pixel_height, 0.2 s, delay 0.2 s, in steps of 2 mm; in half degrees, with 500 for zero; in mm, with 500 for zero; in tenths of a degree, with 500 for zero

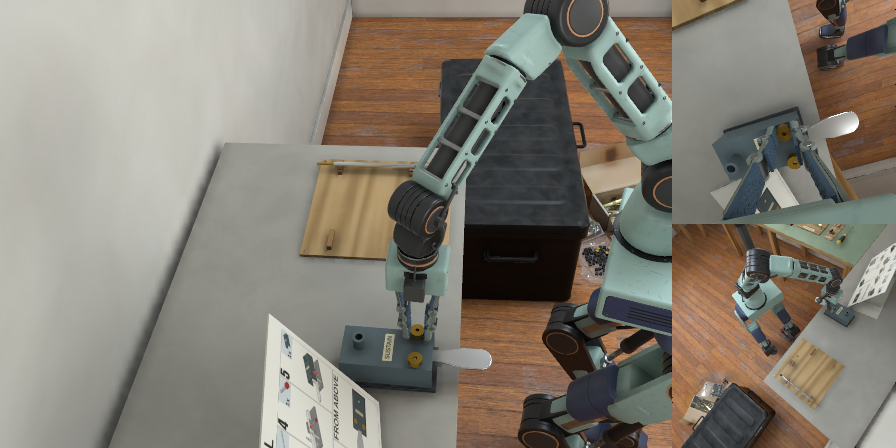R 50 1048 787, -1 100 0, 98 1 -20, 22. Base. Camera 1957, -6 71 71, 100 9 0

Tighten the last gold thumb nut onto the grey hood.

R416326455501452501515 B500500500
